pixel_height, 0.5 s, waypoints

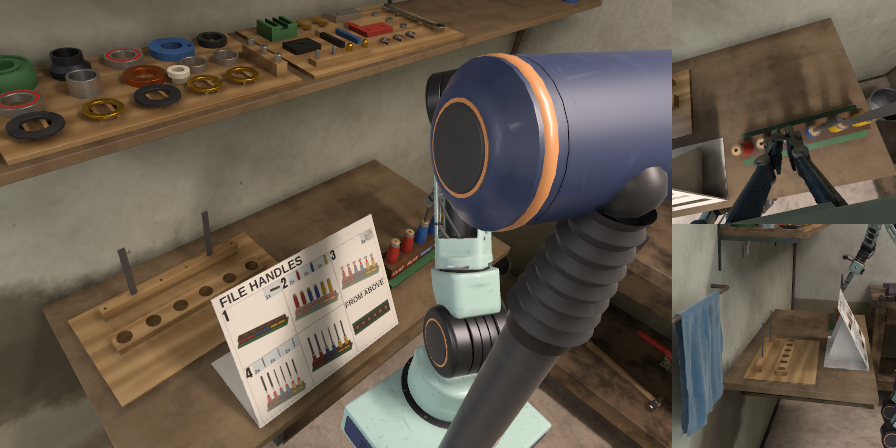R 327 731 974, -30 90 31, 73 0 69, 8. Base. Camera 942, 6 65 75, 100 -9 0

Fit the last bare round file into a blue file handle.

R432200206500500500528 B500500500
